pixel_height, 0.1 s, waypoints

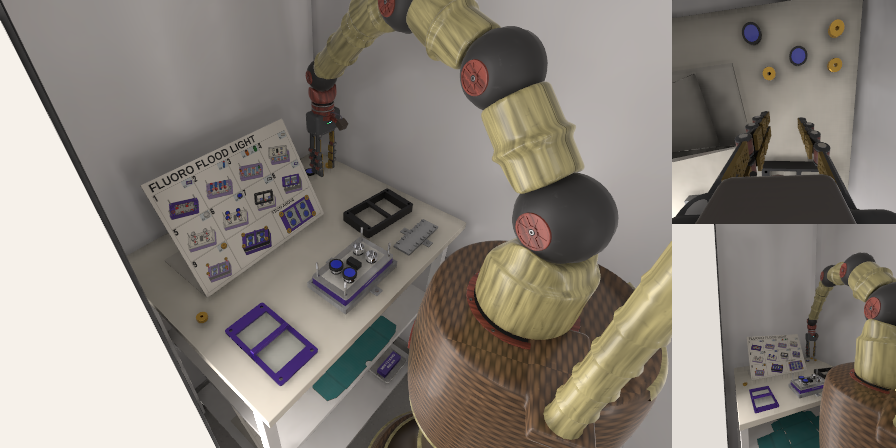R -36 677 1055, 1 100 -2, 72 1 70, 45. Base. Camera 775, 0 66 75, 100 0 0

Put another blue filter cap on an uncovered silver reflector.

R314158076502494500500 B500499500
